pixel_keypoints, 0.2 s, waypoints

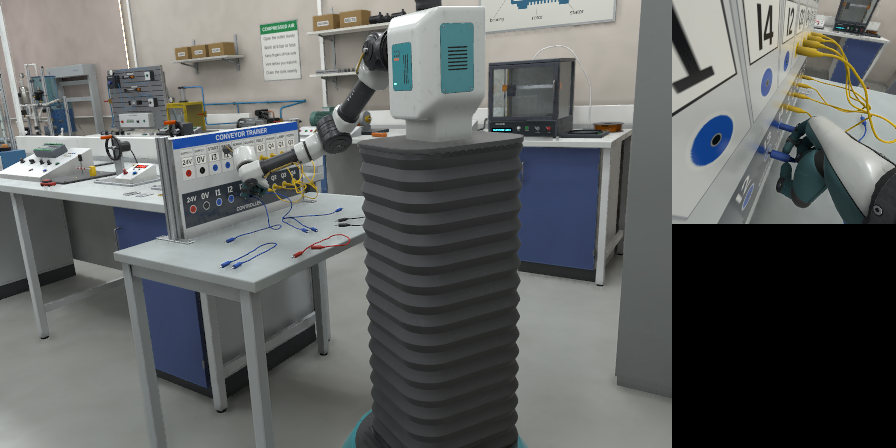R -316 -91 2025, -36 79 50, 58 -24 78, 5, tips 12 33 104, 18 60 108, 7 45 62, -10 43 56, -22 42 51. Base. Camera 1256, -6 -97 -25

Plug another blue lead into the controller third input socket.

R423420497412462499415461495t500501500i500499500m500500500r500500500l500500500 B500500500
